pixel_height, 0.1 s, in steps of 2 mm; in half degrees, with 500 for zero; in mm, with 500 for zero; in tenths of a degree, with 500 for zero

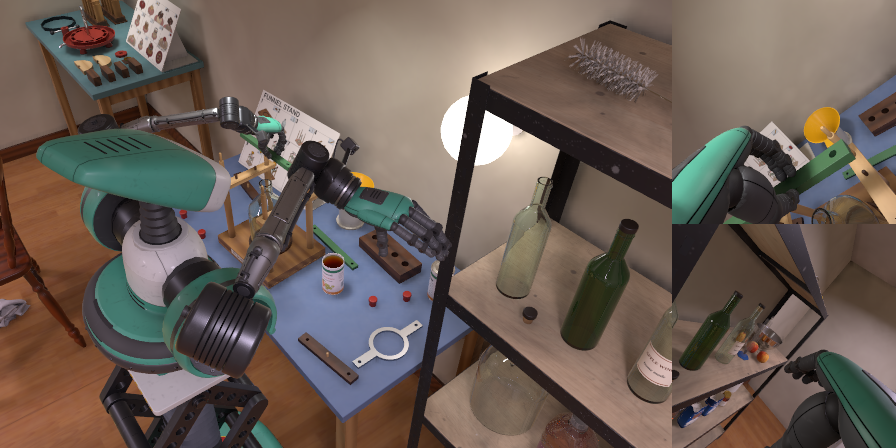R 132 666 699, 43 88 -21, 79 -48 -38, 96, tips 15 -12 123, 21 106 124, 4 106 125, -13 107 122, -28 104 102. L -171 923 1358, 2 98 17, -72 13 -68, 14, tips 15 -32 124, 24 -59 125, 8 -62 126, -10 -43 56, -22 -42 51. Base. Camera 2045, 0 66 75, 100 -1 0

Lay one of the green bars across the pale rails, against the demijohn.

R412247690t500500500i500500500r500500500 L262164548498503501486t501483494i499505498m498516491r499500500l500500500 B500500500
